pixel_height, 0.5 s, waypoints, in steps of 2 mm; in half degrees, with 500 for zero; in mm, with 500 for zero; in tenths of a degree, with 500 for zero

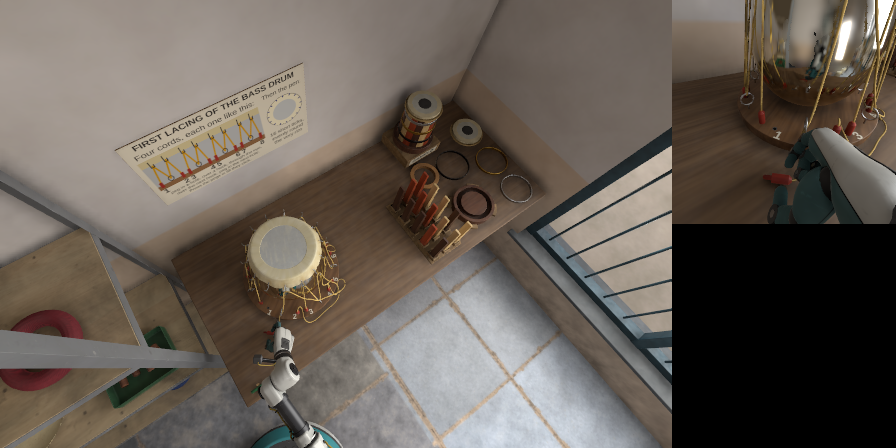R -204 1374 111, -52 84 16, 30 1 95, 14, tips 17 27 106, 17 67 108, 7 44 74, -10 40 66, -22 39 59. Base. Camera 1405, 3 92 38, 100 -3 0

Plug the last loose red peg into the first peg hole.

R271332000502478505499t500500500i500500500m500500500r500500500l501500500 B500500500
